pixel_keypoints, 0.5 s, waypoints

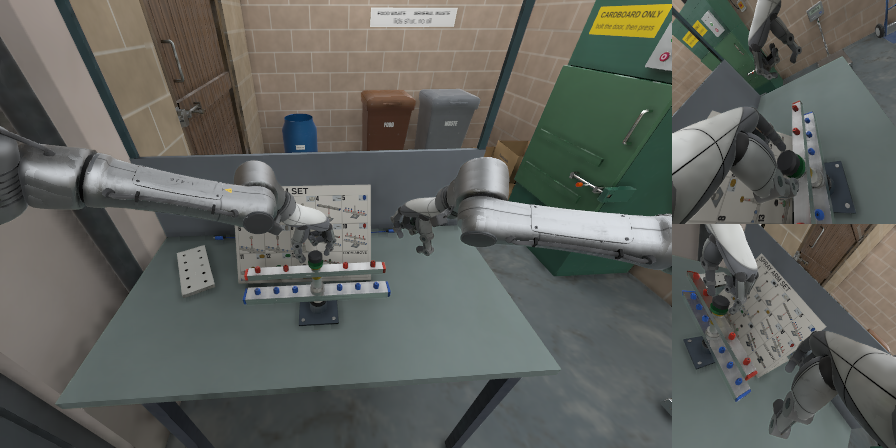R 174 47 653, -1 80 60, -52 -52 68, 29, tips 15 19 122, 17 81 123, 7 47 80, -11 43 71. L -51 74 668, -2 81 59, -89 25 -37, 29, tips 13 -19 134, 16 -82 136, 7 -47 80, -11 -44 71. Base. Head -4 37. Camera 673, 0 -80 -60

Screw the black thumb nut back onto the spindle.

R580464501579538497563519504t500500500i500499500m500500500r500500500 L476483501475555482481533521t500500500i500500500m500500500r500500500 B500500500
